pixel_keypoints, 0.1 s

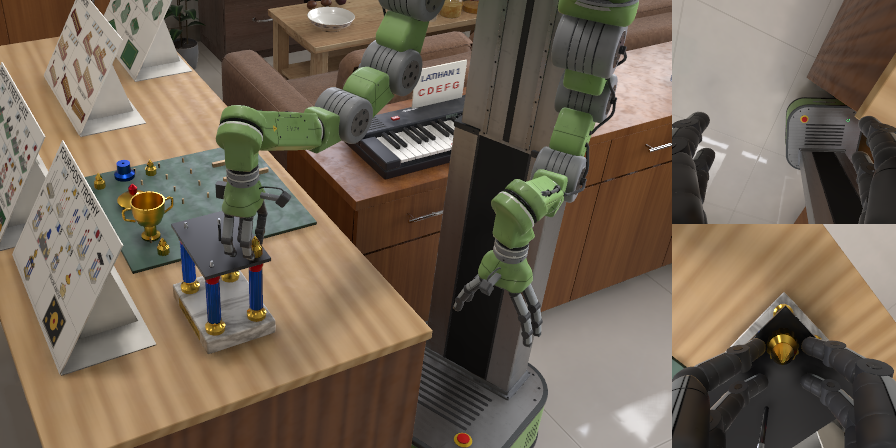R -174 41 1635, -3 82 58, -24 55 -80, 31, tips 18 -24 146, 18 24 147, -18 23 146, -18 -23 147. L 303 175 1589, -4 81 58, -78 -39 49, 126, tips 18 74 147, 18 -74 147, -18 -74 147, -18 74 147. Base. Camera 1956, 4 -82 -58

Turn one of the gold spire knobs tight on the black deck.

R407457495407521497412547494t500500500i500500499m500500500r500500500 L669563500 B500500500
